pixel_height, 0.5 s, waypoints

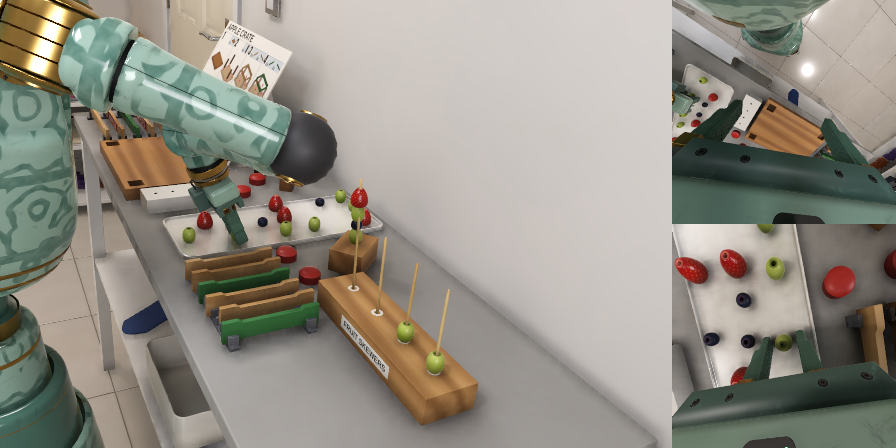R -136 525 1030, 33 93 18, 47 0 -88, 33. L -457 266 1142, 0 100 0, -74 0 67, 110. Base. Camera 548, 4 43 90, 100 -8 0

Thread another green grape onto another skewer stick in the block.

R236231023500500500485 L064058282 B500500500
